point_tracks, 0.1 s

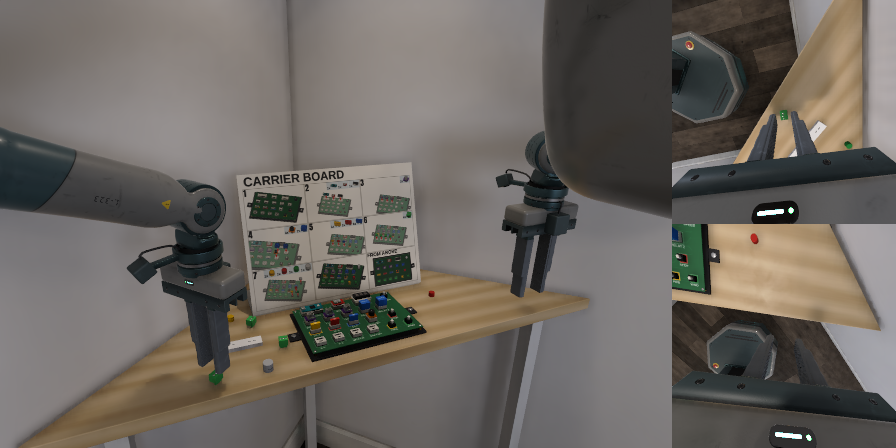R 371 122 723, 0 95 32, 93 -12 34, 40. L -199 220 606, 1 94 33, -88 -15 45, 27. Base. Camera 449, 0 -95 -32
0: (537.4, 227.5, 0.685)
1: (514.9, 288.6, 0.713)
2: (538.2, 283.2, 0.734)
10: (203.6, 293.4, 0.566)
11: (202.2, 354.4, 0.616)
12: (223.3, 363.4, 0.595)
base: (0.000, 0.000, 0.000)

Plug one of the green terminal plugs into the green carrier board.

0: (537.4, 227.5, 0.685)
1: (514.9, 288.6, 0.713)
2: (538.3, 283.2, 0.733)
10: (205.1, 301.9, 0.572)
11: (203.4, 361.9, 0.621)
12: (224.8, 370.7, 0.601)
